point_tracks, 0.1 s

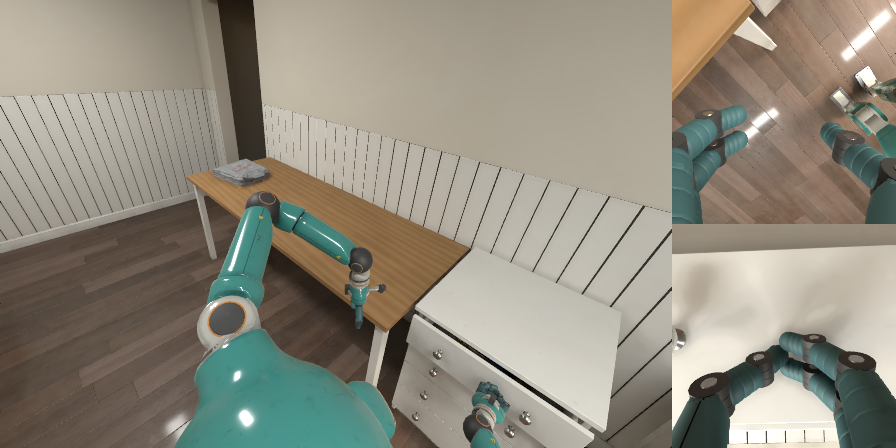R 525 555 927, 63 3 78, -71 -39 59, 0, tips 0 -5 145, 12 5 146, -12 4 144. L 70 294 914, 1 83 56, 1 56 -83, 59, tips 0 39 145, 12 -38 147, -12 -38 147. Base. Camera 1666, 5 -85 -52
0: (485.8, 408.6, 0.833)
1: (496.7, 393.1, 0.921)
2: (490.4, 388.6, 0.932)
3: (0.000, -0.005, 0.145)
4: (0.012, 0.005, 0.146)
5: (-0.012, 0.004, 0.144)
10: (357.6, 287.6, 0.846)
11: (357.2, 323.6, 0.881)
12: (355.5, 303.4, 0.947)
13: (0.000, 0.039, 0.145)
14: (0.012, -0.038, 0.147)
15: (-0.012, -0.038, 0.147)
base: (0.000, 0.000, 0.000)

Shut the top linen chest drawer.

0: (489.4, 405.0, 0.842)
1: (500.1, 390.4, 0.929)
2: (493.8, 385.9, 0.941)
3: (0.000, -0.004, 0.144)
4: (0.012, 0.003, 0.146)
5: (-0.012, 0.003, 0.145)
10: (357.9, 287.6, 0.847)
11: (357.5, 323.7, 0.881)
12: (355.8, 303.4, 0.947)
